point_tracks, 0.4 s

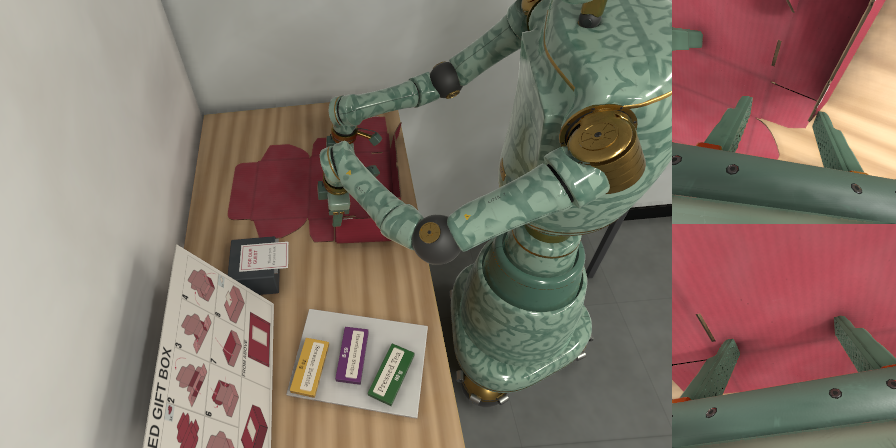R 14 -153 1512, -6 63 78, 6 78 -63, 100. L -1 -37 1335, -4 46 89, 9 89 -45, 65. Base. Camera 1099, -8 -62 -78
0: (343.0, 136.4, 1.419)
1: (338.7, 153.8, 1.549)
2: (341.4, 184.2, 1.475)
10: (336.7, 182.8, 1.228)
11: (336.2, 223.3, 1.316)
12: (333.0, 193.5, 1.354)
base: (0.000, 0.000, 0.000)

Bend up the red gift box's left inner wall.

0: (343.5, 138.9, 1.425)
1: (339.3, 155.4, 1.556)
2: (342.3, 186.1, 1.482)
10: (331.4, 200.7, 1.273)
11: (330.0, 243.2, 1.347)
12: (327.3, 215.8, 1.395)
